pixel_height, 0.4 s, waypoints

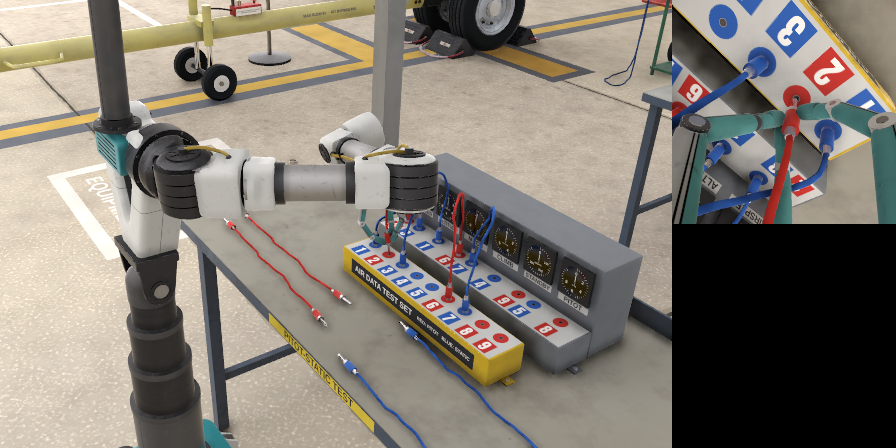R 141 903 1532, 26 96 9, -73 14 67, 7, tips 0 -5 198, 16 11 199, -6 2 198. Base. Camera 1020, 0 49 87, 100 -1 0

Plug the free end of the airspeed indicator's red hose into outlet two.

R391234125499500500493t500512495i483488494m516493493 B500500500
